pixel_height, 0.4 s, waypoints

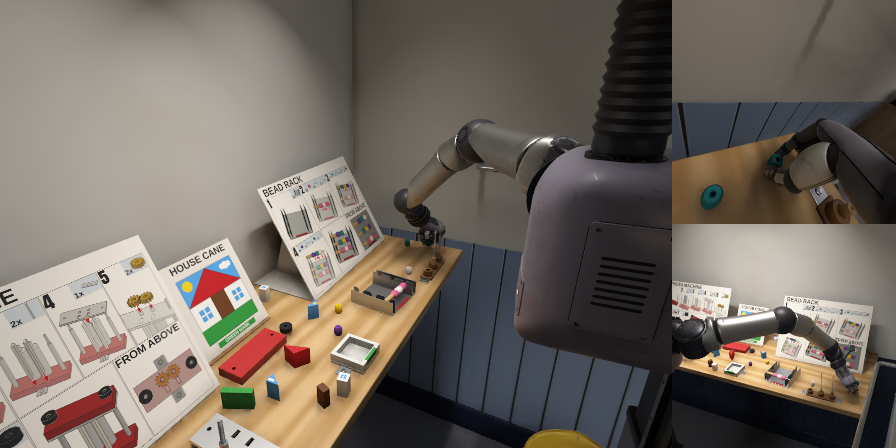R 274 495 1105, -3 93 37, 100 0 9, 5, tips 13 26 104, 14 50 105, 6 38 53, -8 35 47. Base. Camera 522, -1 36 93, 100 2 0

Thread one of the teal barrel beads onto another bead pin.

R428219110501500501495t501511497i502489496m500500500r500500500 B500500500
